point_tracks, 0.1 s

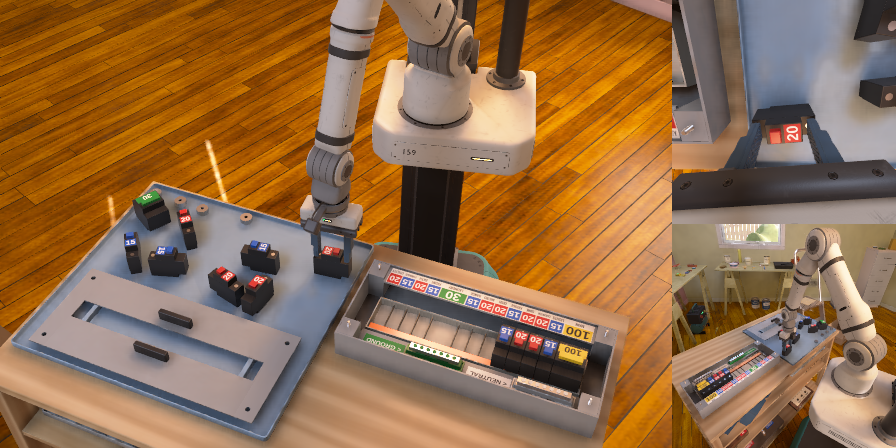R -7 56 1610, 2 73 68, -95 -19 23, 52. Base. Camera 2003, -2 -73 -68
0: (330.2, 205.9, 1.528)
1: (348.9, 254.8, 1.602)
2: (314.3, 247.4, 1.618)
base: (0.000, 0.000, 0.000)

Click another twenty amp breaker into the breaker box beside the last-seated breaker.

0: (330.3, 206.3, 1.529)
1: (339.2, 253.2, 1.607)
2: (323.8, 249.9, 1.614)
